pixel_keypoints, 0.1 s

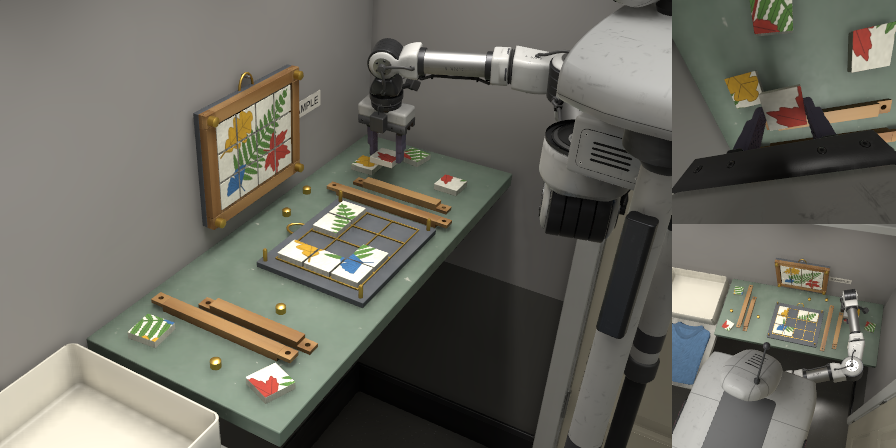R 110 -154 1693, 4 78 63, 86 30 -43, 53. Base. Camera 827, 2 -85 -53

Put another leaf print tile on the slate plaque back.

R548337470543404472561421464 B500500500
